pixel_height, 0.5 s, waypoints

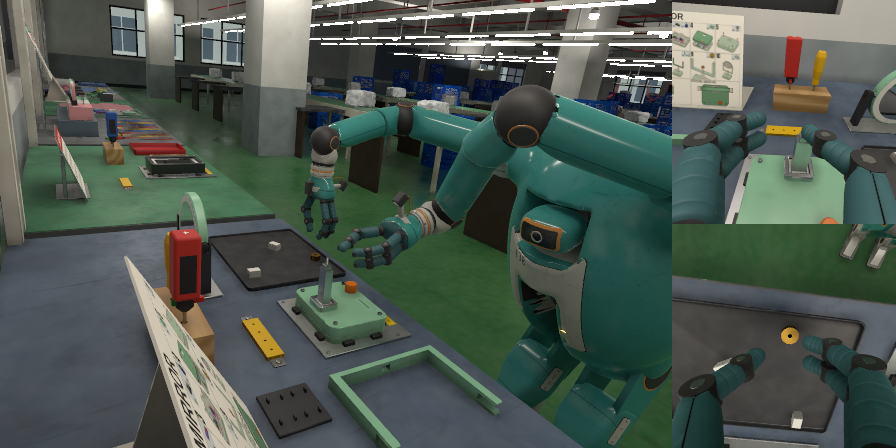R -14 397 1136, -1 100 0, 64 1 -76, 37, tips 0 -28 145, 12 27 147, -12 27 146. L 62 317 802, -83 26 -49, -51 -1 86, 35, tips 0 27 145, 12 -26 147, -12 -26 147. Base. Camera 483, 3 31 95, 100 -9 0

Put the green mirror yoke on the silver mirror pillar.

R316229086500500500501t500500500i500499500m500499500 L371315091555500407501t500500500i500500500m500500500 B500500500
